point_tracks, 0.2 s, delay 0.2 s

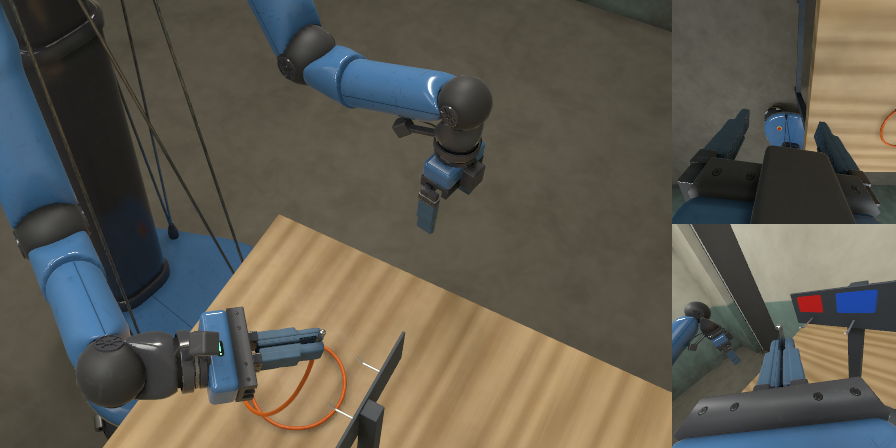R -29 139 955, 96 -9 28, 22 86 -47, 7. L 174 -32 1312, -1 60 80, -64 60 -47, 94. Base. Camera 1157, 1 -60 -80
0: (205.9, 357.6, 0.921)
1: (307.2, 332.7, 0.961)
2: (311.9, 354.1, 0.949)
10: (454.3, 152.2, 1.216)
11: (423.3, 224.6, 1.285)
12: (465.0, 182.0, 1.339)
base: (0.000, 0.000, 0.000)

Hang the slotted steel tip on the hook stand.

0: (229.7, 370.2, 0.930)
1: (329.9, 349.2, 0.969)
2: (333.4, 365.2, 0.959)
10: (454.4, 152.2, 1.217)
11: (423.4, 224.6, 1.286)
12: (465.1, 182.1, 1.339)
